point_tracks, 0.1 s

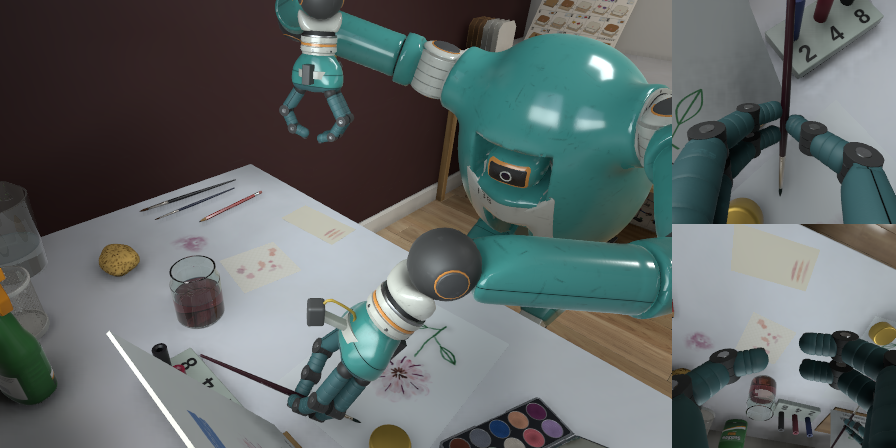R -39 -152 835, -7 90 44, 92 23 -32, 22, tips 0 -20 130, 12 19 130, -12 19 131. L -36 202 549, -61 69 39, -8 -54 84, 1, tips 0 10 145, 12 -9 147, -12 -9 147. Base. Camera 536, 1 -84 -54
0: (316.6, 69.1, 0.783)
1: (302.7, 136.6, 0.842)
2: (323.9, 140.6, 0.828)
3: (0.000, -0.020, 0.130)
4: (0.012, 0.019, 0.130)
5: (-0.012, 0.019, 0.131)
10: (369.3, 332.7, 0.502)
11: (304.5, 385.9, 0.558)
12: (304.9, 401.4, 0.540)
13: (0.000, 0.010, 0.145)
14: (0.012, -0.009, 0.147)
15: (-0.012, -0.009, 0.147)
base: (0.000, 0.000, 0.000)

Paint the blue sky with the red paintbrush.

0: (316.6, 69.0, 0.783)
1: (302.7, 136.6, 0.842)
2: (324.0, 140.5, 0.828)
10: (364.6, 337.2, 0.506)
11: (300.4, 390.2, 0.561)
12: (300.8, 404.5, 0.544)
13: (0.000, -0.004, 0.139)
14: (0.012, 0.003, 0.141)
15: (-0.012, 0.002, 0.142)
